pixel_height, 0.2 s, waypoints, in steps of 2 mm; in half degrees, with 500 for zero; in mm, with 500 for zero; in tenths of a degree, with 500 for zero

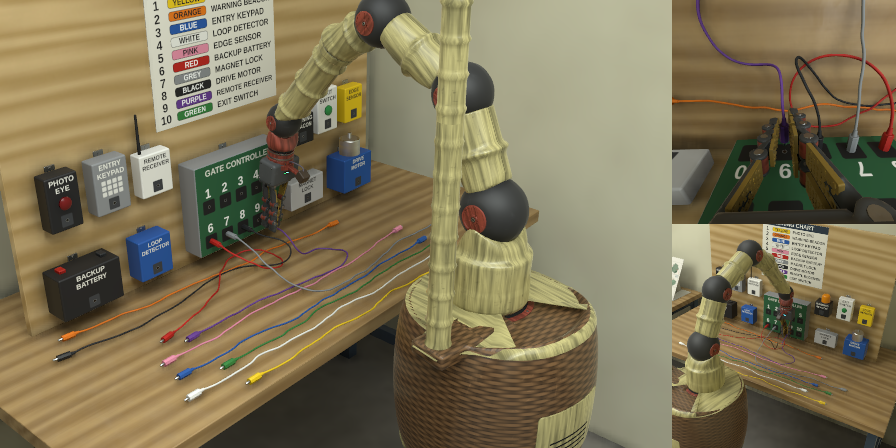R -158 883 1863, -14 98 11, -64 0 -76, 12. Base. Camera 1733, 0 43 90, 100 0 0

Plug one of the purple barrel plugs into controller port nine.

R270220424500500501488 B500500500
